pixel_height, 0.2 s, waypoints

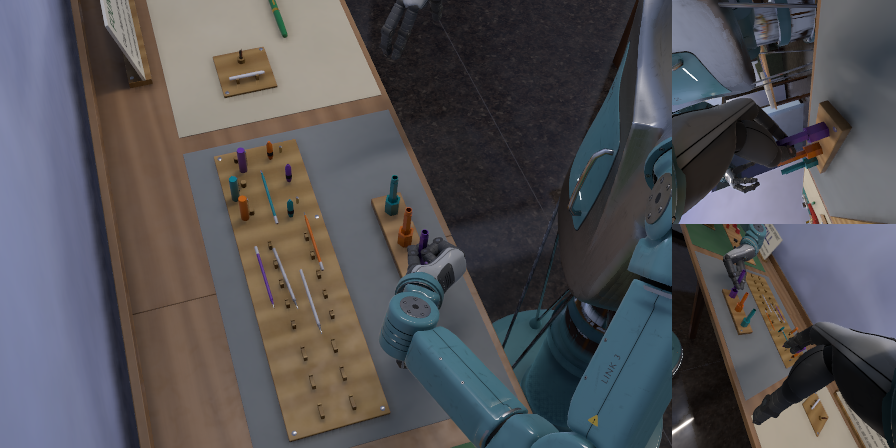R 132 893 1008, 0 100 0, -65 0 -76, 96, tips 15 -12 123, 21 106 124, 4 106 125. L 128 1025 669, -33 52 79, -91 4 -41, 0, tips 15 -40 124, 17 -50 125, 7 -45 63. Base. Camera 1097, 0 82 57, 100 0 0

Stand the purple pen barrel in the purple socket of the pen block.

R415031205 L417249070500500499501t501491497i502509497m500500501 B500500500
